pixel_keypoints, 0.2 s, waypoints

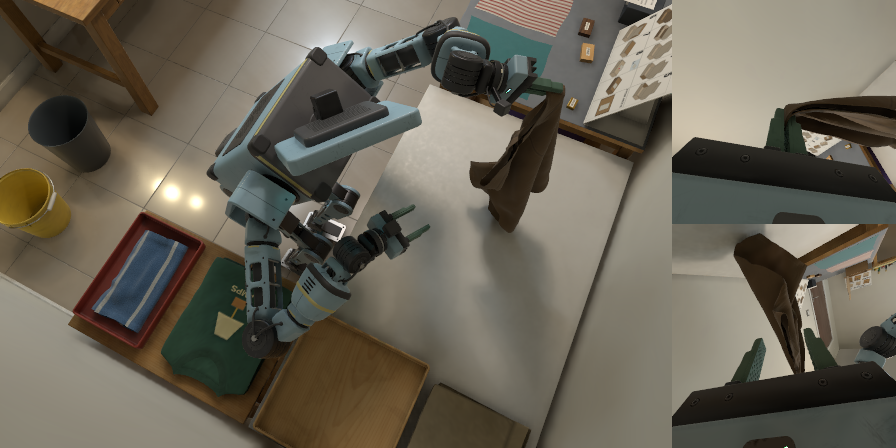R 210 -13 1346, 83 -42 37, -53 -79 29, 54. L 461 -284 1101, 98 13 16, -19 31 93, 3. Base. Camera 1543, -4 -37 -93

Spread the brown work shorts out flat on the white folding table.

R543519502588506500572473502 L665286500715300497719294503
